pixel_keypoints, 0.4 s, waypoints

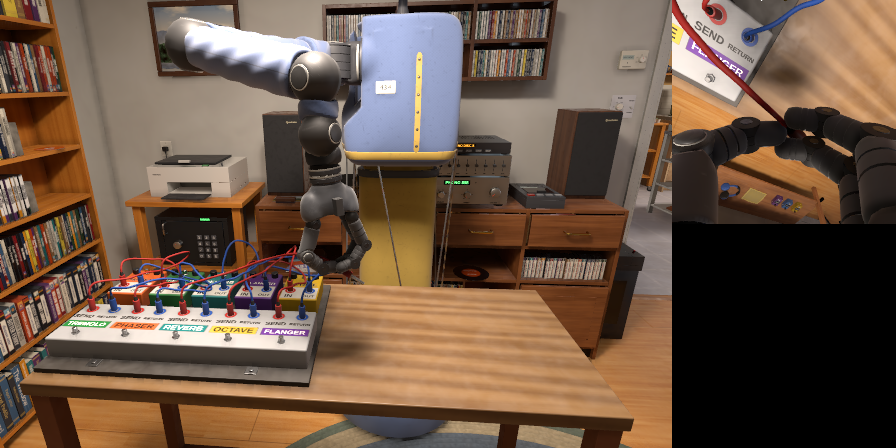R 4 93 792, 12 96 26, 90 -22 37, 0, tips 0 -9 156, 15 9 159, -15 2 155. Base. Camera 537, -1 -95 -33

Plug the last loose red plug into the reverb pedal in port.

R463430509476519505486516492t500510494i500487494m500494498 B500500500
